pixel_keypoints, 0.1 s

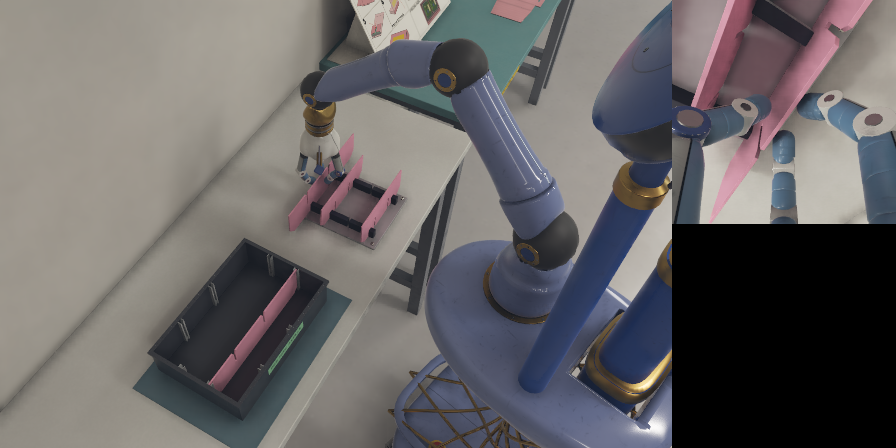R -36 -111 1514, -1 61 79, -87 -40 30, 23, tips 0 -19 146, 17 9 147, -18 10 146. Camera 1197, 0 -61 -79

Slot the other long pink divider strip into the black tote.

R483371500489431501476422500t500504500i495498500m503498500
